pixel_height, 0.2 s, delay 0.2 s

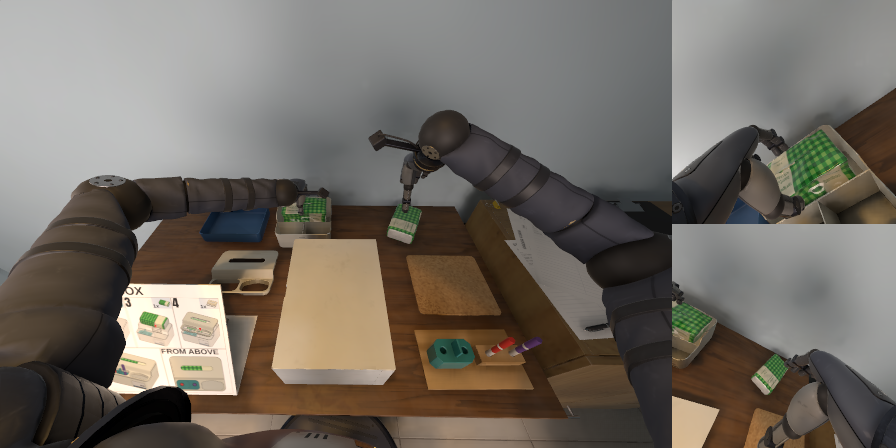R 176 352 452, 0 100 0, 20 0 98, 96, tips 15 -12 123, 21 106 124, 4 106 125, -13 107 122, -28 104 102. L -120 516 607, 0 97 26, 0 26 -97, 66, tips 15 -6 124, 24 -87 125, 7 -87 125, -9 -40 66, -22 -39 60. Base. Head 12 46. Camera 683, 0 72 70, 100 0 0

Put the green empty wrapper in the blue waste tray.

R404192331 L302207130500500500490t500490500i500506500m500505500r500500499l501499499 B500500500 E500500
